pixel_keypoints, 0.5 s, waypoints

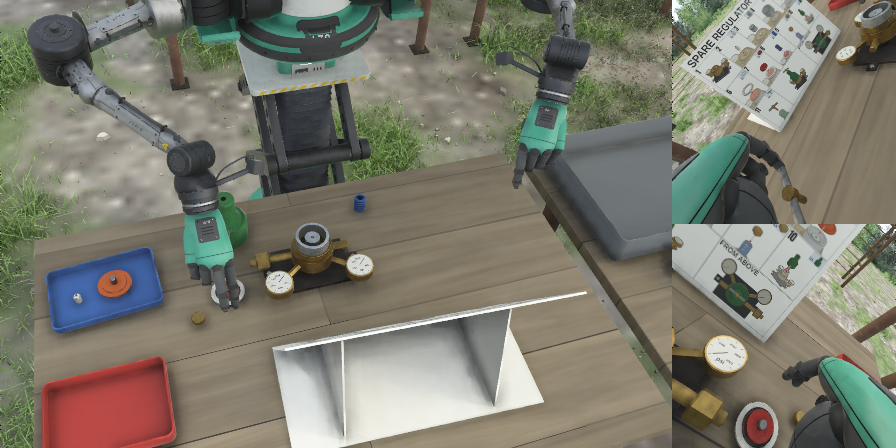R -197 93 1118, -4 64 77, 29 74 -61, 96, tips 15 -11 123, 24 105 125, 6 106 125, -10 40 66, -21 39 60. L 349 -105 1205, -4 64 77, 32 -72 61, 43, tips 15 -8 125, 15 -85 125, 6 -45 63, -10 -43 56, -22 -42 51. Base. Camera 982, 4 -64 -76

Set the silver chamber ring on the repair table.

R418452466417494462428554475t500517501i500484501m500484500r500500500l499500499 L700344500684403496680428504t501487500i502512500m500500500r500500500l501501500 B500500500
